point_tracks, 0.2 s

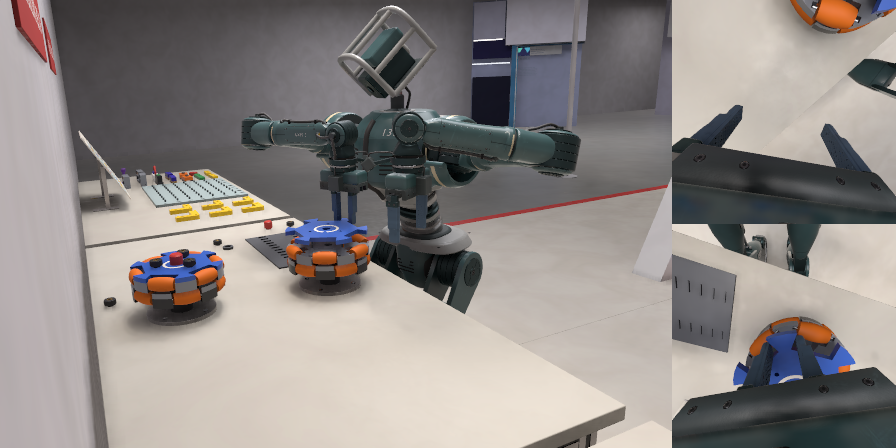R 22 -14 1375, 4 96 27, 82 12 -56, 32. L 149 11 1139, 4 96 26, 56 -24 80, 110. Base. Camera 480, -4 -97 -26
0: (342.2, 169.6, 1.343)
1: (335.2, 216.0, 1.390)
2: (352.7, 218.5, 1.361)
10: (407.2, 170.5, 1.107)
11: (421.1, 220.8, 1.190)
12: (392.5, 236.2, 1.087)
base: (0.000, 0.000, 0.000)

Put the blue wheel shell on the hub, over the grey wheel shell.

0: (343.1, 170.1, 1.343)
1: (341.4, 217.4, 1.380)
2: (348.1, 218.3, 1.369)
10: (407.2, 170.4, 1.108)
11: (421.0, 220.7, 1.191)
12: (392.4, 236.1, 1.087)
